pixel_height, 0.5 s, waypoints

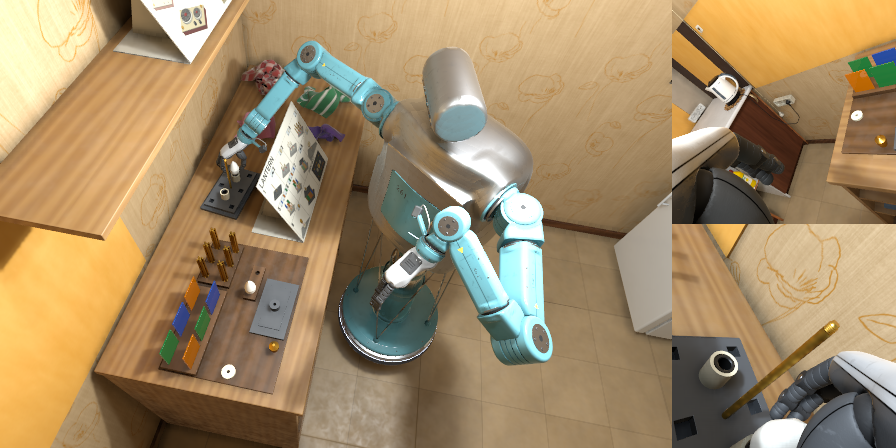R -300 1182 1069, 0 100 0, -96 0 -27, 40, tips 15 19 124, 24 74 125, 6 74 125. L 193 884 444, 0 100 0, 77 0 64, 96, tips 15 12 123, 21 -106 124, 4 -106 125. Base. Camera 1271, 5 82 58, 100 -7 0

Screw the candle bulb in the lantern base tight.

R233167089500500500489t500506500i500496500m500494500 L393288388 B500500500
